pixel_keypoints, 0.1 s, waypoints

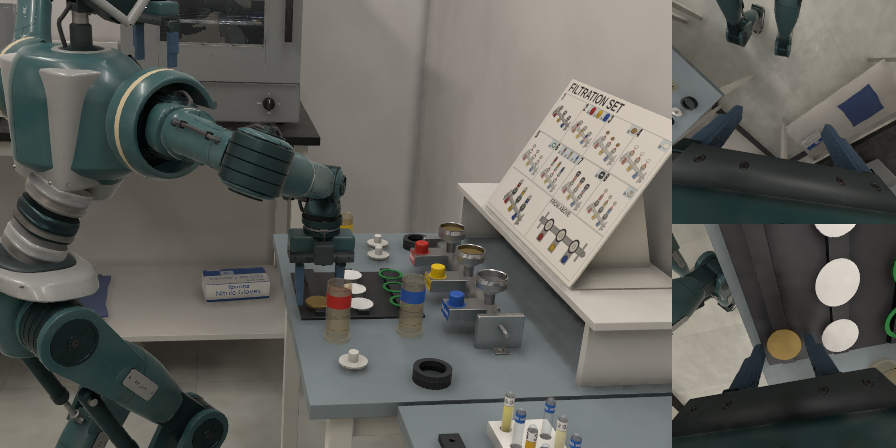R -31 128 1447, -5 94 33, 99 0 16, 55. L -388 -358 1771, -5 94 33, -72 -27 64, 110. Base. Camera 1391, 5 -94 -33

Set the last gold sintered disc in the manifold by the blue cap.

R485511500464607501500606499 L319165500 B500500500
